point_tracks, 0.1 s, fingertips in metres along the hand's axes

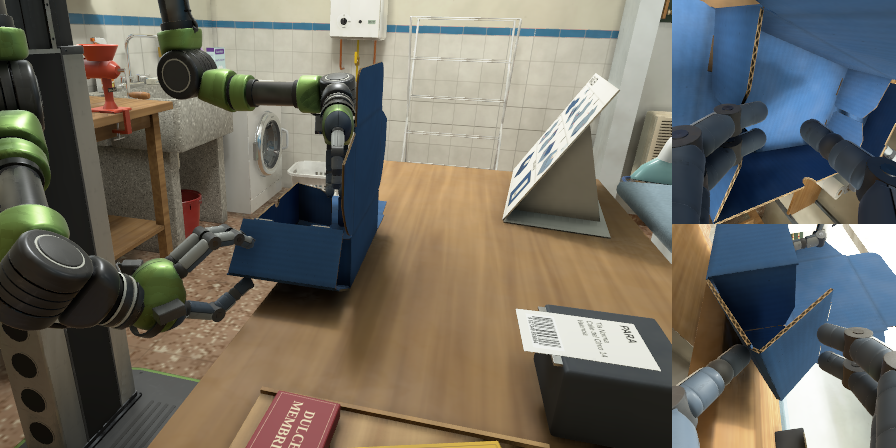R -126 52 643, 73 -29 61, 0 -90 -44, 50, tips 0 -34 146, 12 33 147, -12 33 147. L 1 -69 865, -2 96 -28, 1 -28 -96, 25, tips 0 21 145, 12 -21 147, -12 -20 147. Base. Camera 1206, 3 -93 -37
0: (151.6, 298.0, 0.570)
1: (241.5, 285.2, 0.658)
2: (237.2, 239.3, 0.628)
3 thumb: (0.000, -0.034, 0.146)
4 index: (0.012, 0.033, 0.147)
5 middle: (-0.012, 0.033, 0.147)
10: (337.0, 123.0, 0.899)
11: (335.7, 179.4, 0.843)
12: (335.4, 188.4, 0.886)
13 thumb: (0.000, 0.021, 0.145)
14 index: (0.012, -0.021, 0.147)
15 middle: (-0.012, -0.020, 0.147)
base: (0.000, 0.000, 0.000)

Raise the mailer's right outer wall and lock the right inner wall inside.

0: (156.9, 280.1, 0.569)
1: (244.6, 277.2, 0.660)
2: (242.7, 229.0, 0.636)
10: (336.9, 124.6, 0.900)
11: (335.4, 180.2, 0.841)
12: (335.1, 190.4, 0.890)
14 index: (0.012, -0.025, 0.148)
15 middle: (-0.012, -0.027, 0.148)
